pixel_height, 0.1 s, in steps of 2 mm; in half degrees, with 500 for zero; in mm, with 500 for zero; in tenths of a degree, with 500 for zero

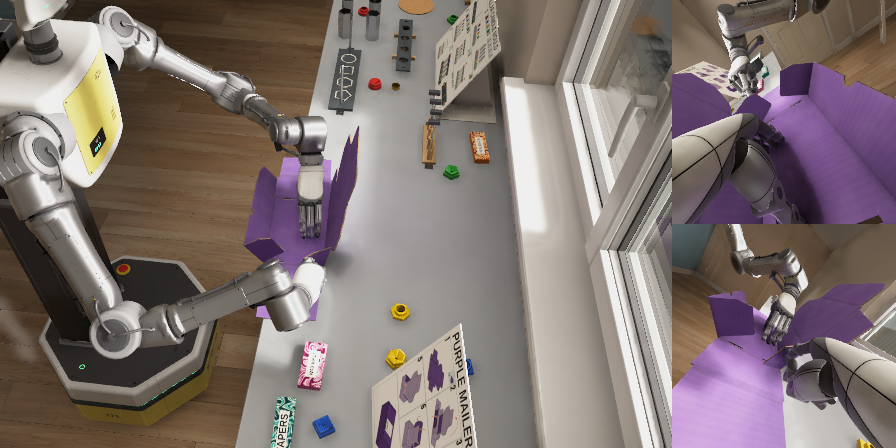R -40 1243 908, 10 94 31, 29 -33 90, 0, tips 27 86 102, 30 117 131, 5 43 71, -11 41 64. L -54 1259 1160, 1 100 -2, -4 2 100, 104, tips 9 10 133, 25 -113 135, 6 -113 135, -11 -113 131. Base. Camera 2056, 1 74 67, 100 -2 0

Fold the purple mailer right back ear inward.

R306277408505500498500t500500501i501502499m500500499r500500500 L305217395504500501499t500500500i500500500m500501501 B500500500
